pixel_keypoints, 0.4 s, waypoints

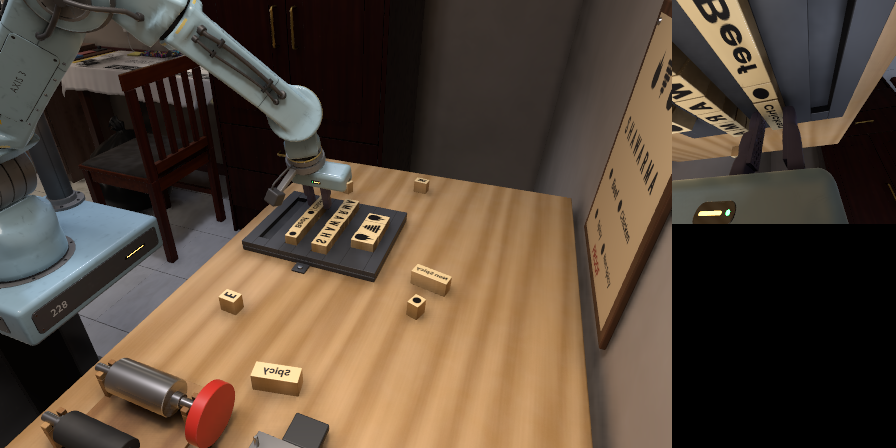R -42 -47 834, 12 68 73, -92 -20 33, 21. Base. Camera 449, -1 -84 -54

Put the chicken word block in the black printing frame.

R467388500489466499466458502
